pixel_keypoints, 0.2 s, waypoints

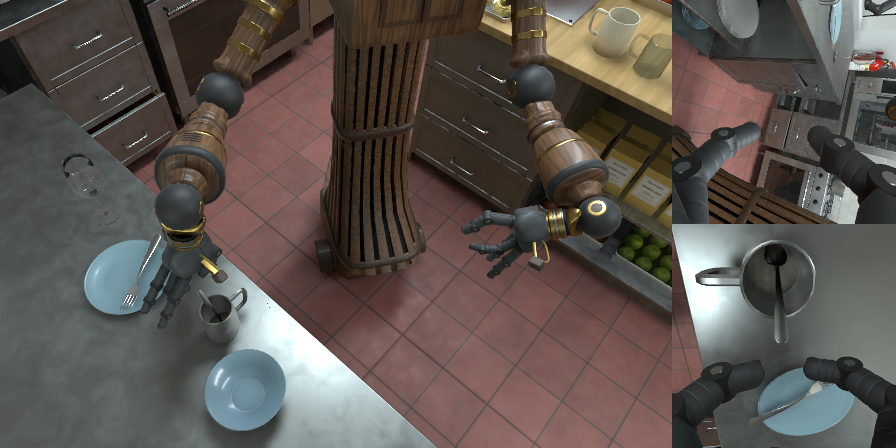R -277 116 1008, -11 61 78, -58 60 -55, 26, tips 0 -23 128, 23 102 129, 0 21 130, -23 102 129. L 285 29 1061, -88 18 43, -44 -64 -63, 36, tips 0 28 145, 23 -103 129, 0 -26 146, -23 -102 129. Camera 1041, 1 -57 -82

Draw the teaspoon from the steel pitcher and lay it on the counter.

R352537503367579500353599504t500505499i500497502m500495498r500498502 L696504500632506498640533502t500500500i500500500m500499500r500500500
